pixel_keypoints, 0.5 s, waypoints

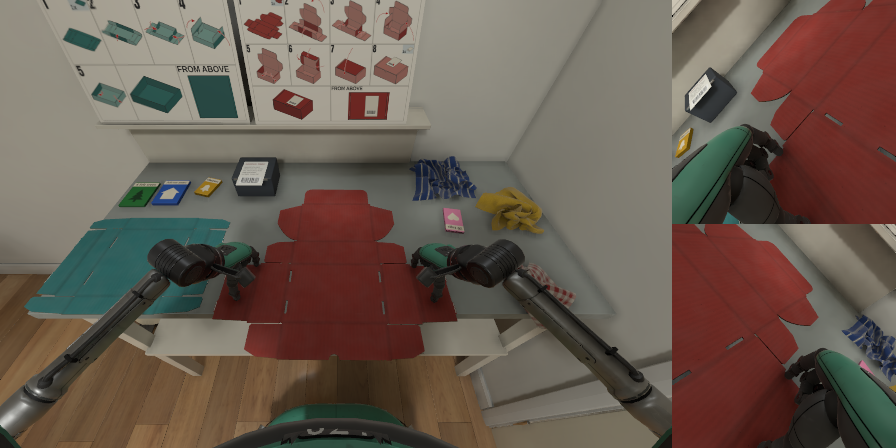R 207 131 605, 1 71 70, -26 -68 69, 55, tips 15 -1 124, 15 95 126, 6 44 75, -10 40 66, -21 39 59. L -211 128 609, -3 70 71, -26 68 -68, 54, tips 15 0 125, 15 -94 125, 6 -44 75, -10 -41 66, -21 -39 59. Base. Head 0 45. Camera 1361, 0 -66 -75

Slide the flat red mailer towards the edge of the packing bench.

R602539486595607490581571484t500499500i500498500m500500501r500500501l500500500 L397538486400608482418566492t500500500i500502500m500500501r500501500l500501500 B500500500
